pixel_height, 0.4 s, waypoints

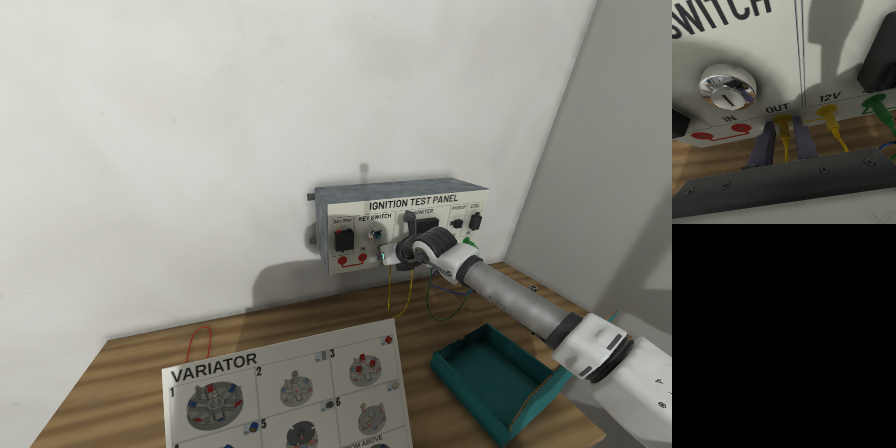R 144 349 558, -22 57 79, 96 -1 27, 25. Base. Camera 633, 0 41 91, 100 0 0

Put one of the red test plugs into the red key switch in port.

R386254288500500500500
